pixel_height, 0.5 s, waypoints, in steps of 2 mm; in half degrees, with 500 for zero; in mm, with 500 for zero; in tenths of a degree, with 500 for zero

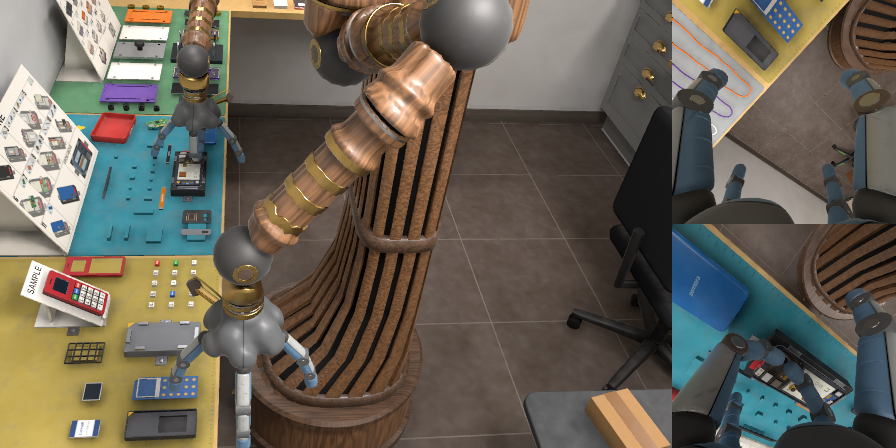R -285 1081 1539, 0 100 0, 0 0 -100, 6, tips 0 -12 163, 116 0 177, 0 13 164, -120 0 175. L -72 918 677, 0 100 0, -9 0 100, 195, tips 0 110 179, 110 0 179, 0 -110 179, -110 0 179. Base. Camera 1937, 6 64 76, 100 -9 0

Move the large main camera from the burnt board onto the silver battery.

R198150435500489500494t500505496i500500500m500493495r504500501 L243380510500500500500 B500500500
